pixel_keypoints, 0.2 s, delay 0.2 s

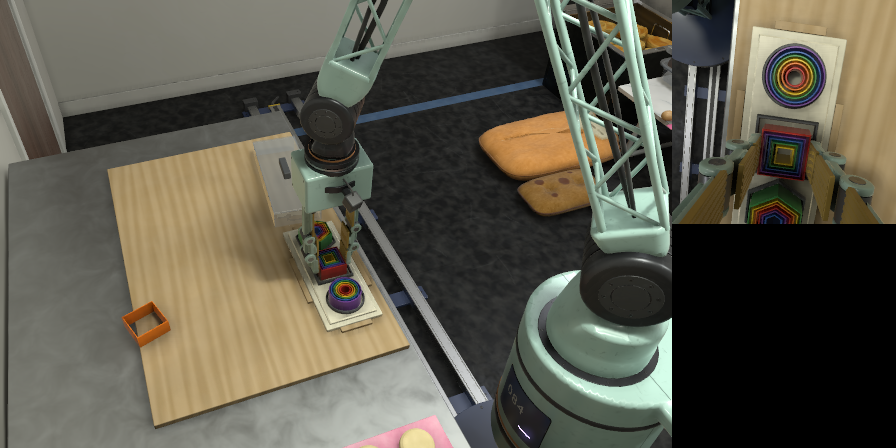R -12 59 1194, -2 70 72, -93 24 -26, 51. Base. Camera 925, 1 -73 -68

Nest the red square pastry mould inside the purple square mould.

R494478500513536501472552499 B500500500
